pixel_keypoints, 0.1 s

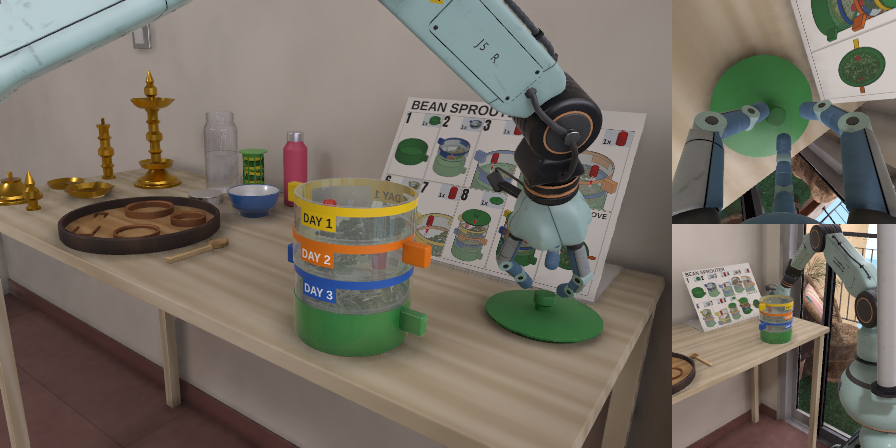R 282 69 729, 22 73 65, 97 -19 -13, 38, tips 0 -27 147, 24 13 147, -23 13 147. Base. Camera 341, 2 -96 -30

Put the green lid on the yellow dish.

R709501509t500500501i499500500m500500500 B500500500
